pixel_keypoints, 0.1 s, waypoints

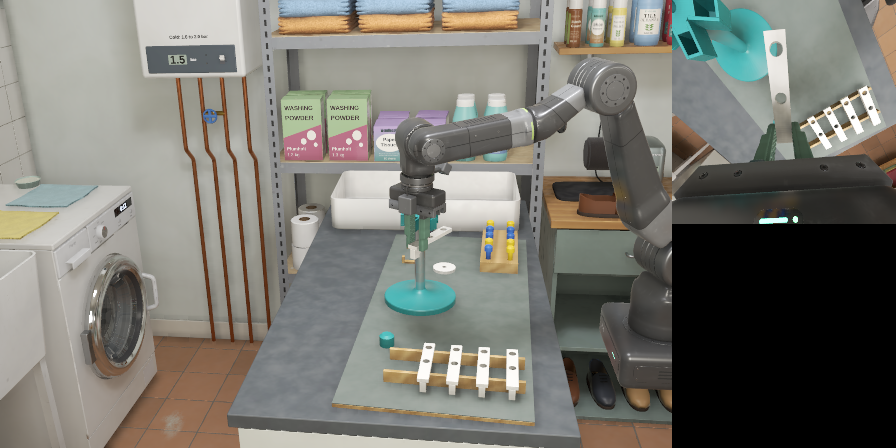R 169 40 1543, 4 94 35, 76 20 -62, 21. Base. Camera 819, -4 -93 -36

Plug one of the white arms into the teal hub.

R588405532583483528590486535 B500500500
